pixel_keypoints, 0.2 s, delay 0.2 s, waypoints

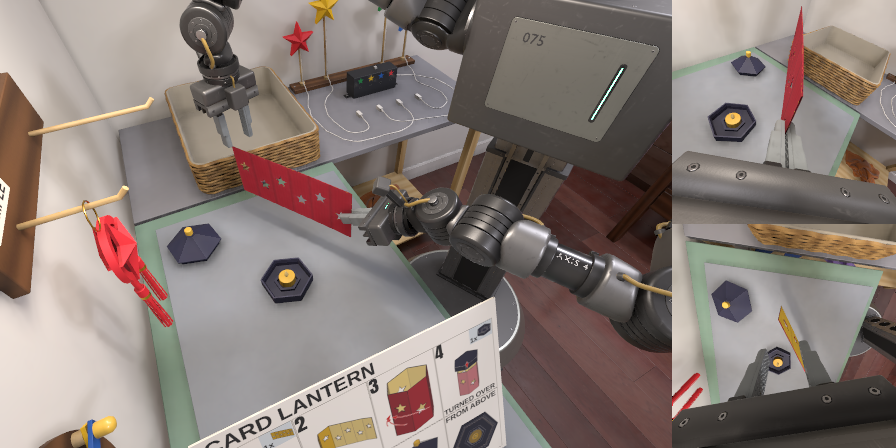R -201 -181 725, 2 67 74, 68 -55 48, 40. L 25 -14 725, -73 -1 69, 53 -65 55, 1. Base. Camera 717, -1 -65 -76

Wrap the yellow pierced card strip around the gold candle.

R386289530390381527410359531 L554490514508486510504493514 B500500500
